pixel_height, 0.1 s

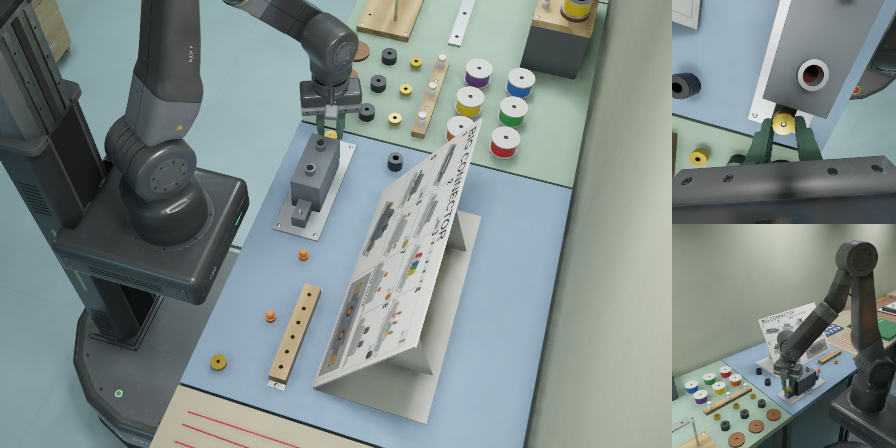R -10 1133 972, -1 100 -3, -99 -1 -10, 24. Base. Camera 1188, 0 83 56, 100 0 0

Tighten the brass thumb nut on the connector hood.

R328134055497540499476 B500500500
